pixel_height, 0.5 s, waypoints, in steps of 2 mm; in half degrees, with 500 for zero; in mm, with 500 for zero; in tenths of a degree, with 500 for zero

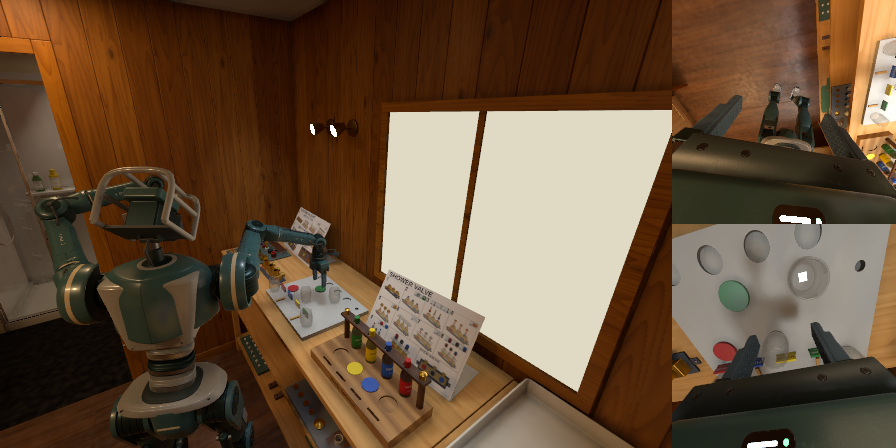R -82 761 1282, 0 100 0, 54 0 -84, 72. L -695 459 1140, 0 100 0, 99 0 16, 110. Base. Camera 893, 0 34 94, 100 0 0

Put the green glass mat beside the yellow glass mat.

R318272059501501500500 L164233217 B500500500
